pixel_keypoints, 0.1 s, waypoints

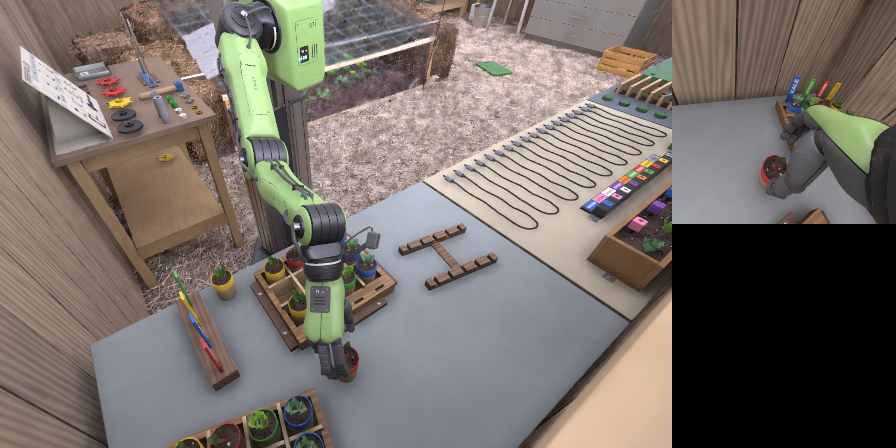R 16 214 590, 26 73 62, -23 68 -70, 66, tips 15 6 124, 24 88 126, 7 87 125, -10 40 66. Base. Camera 1485, -2 -72 -69

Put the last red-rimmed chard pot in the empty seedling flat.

R490638539512664529504726541t500504500i499498500m500496500r500500500 B500500500
